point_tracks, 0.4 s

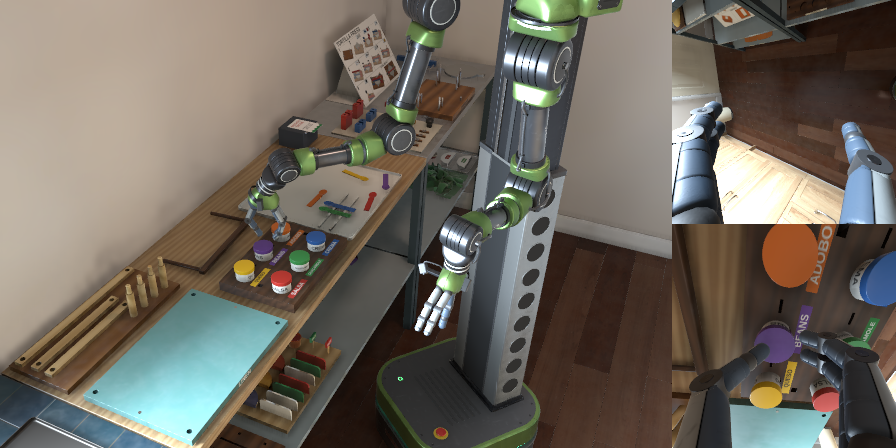R -200 24 2100, 5 84 54, 99 5 -16, 32, tips 0 -24 144, 12 25 146, -12 25 146. L 230 236 1681, -35 93 11, 43 6 90, 126, tips 0 75 145, 12 -74 147, -12 -74 147. Base. Camera 1305, 0 -83 -56
0: (262.3, 196.0, 2.035)
1: (258.0, 230.8, 2.105)
2: (275.3, 231.7, 2.096)
3: (0.000, -0.024, 0.144)
4: (0.012, 0.025, 0.146)
5: (-0.012, 0.025, 0.146)
10: (452.0, 276.6, 1.668)
11: (442.0, 321.6, 1.747)
12: (423.2, 326.0, 1.615)
13: (0.000, 0.075, 0.145)
14: (0.012, -0.074, 0.147)
15: (-0.012, -0.074, 0.147)
base: (0.000, 0.000, 0.000)

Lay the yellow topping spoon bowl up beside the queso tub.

0: (288.1, 175.3, 2.139)
1: (287.5, 209.0, 2.208)
2: (294.9, 211.9, 2.190)
3: (0.000, -0.016, 0.142)
4: (0.012, 0.017, 0.145)
5: (-0.012, 0.018, 0.145)
10: (451.7, 276.8, 1.668)
11: (441.8, 321.9, 1.747)
12: (422.9, 326.2, 1.615)
